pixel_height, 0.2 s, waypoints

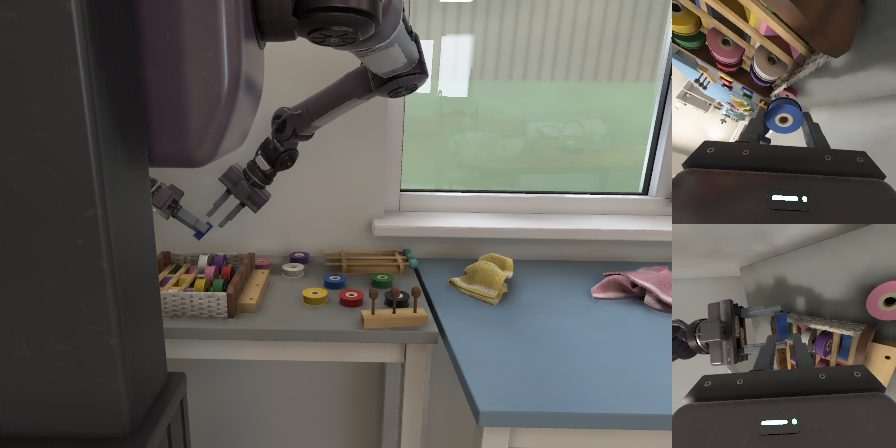R -267 274 1033, -69 72 1, 72 69 -2, 24. L -308 303 1040, 79 61 8, -35 35 87, 50. Camera 411, 0 27 96, 100 -1 0

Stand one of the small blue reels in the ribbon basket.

R216215139500500502500 L200228108500500497490
